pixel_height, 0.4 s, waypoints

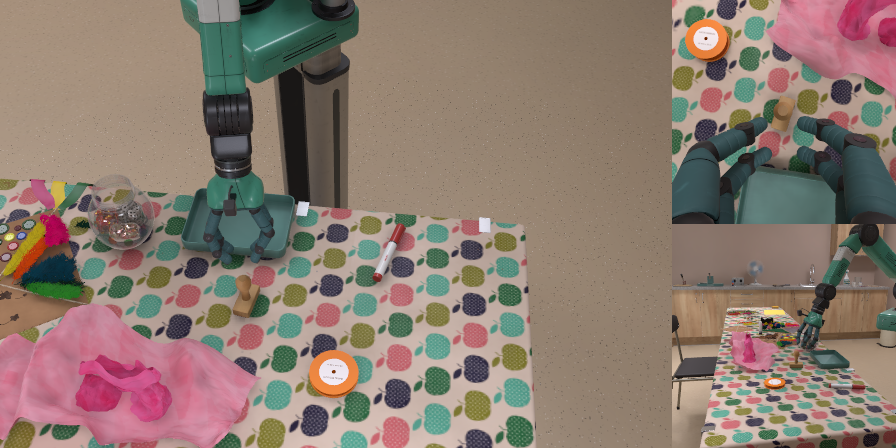R -172 991 762, 1 92 -38, -100 -1 -5, 30, tips 18 -24 146, 18 22 145, -18 22 145, -18 -22 145. Camera 1099, -1 77 64, 100 1 0

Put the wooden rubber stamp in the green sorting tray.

R241254102500500500507t500498501i500505501m500505501r500495501
